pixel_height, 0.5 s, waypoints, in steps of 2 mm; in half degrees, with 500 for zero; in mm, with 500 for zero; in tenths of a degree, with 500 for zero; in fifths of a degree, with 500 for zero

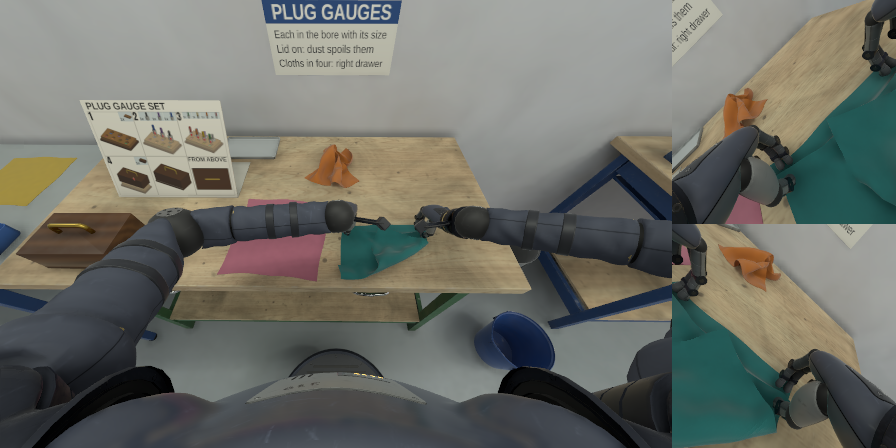R 266 579 386, -1 100 2, -11 -2 99, 13, tips 15 36 123, 23 63 125, 6 64 125, -10 41 62, -22 40 56. L 39 579 397, 0 100 1, -19 1 -98, 12, tips 15 -34 123, 23 -61 124, 6 -62 124, -10 -42 61, -21 -40 55. Base. Head 0 54. Camera 1493, 0 81 58, 100 0 0

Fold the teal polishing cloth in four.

R421231457499499500487t502517494i498490497m500491496r500502495l501502496 L347228456501500500488t502482494i499508497m500510497r500500501l501501501 B501500500
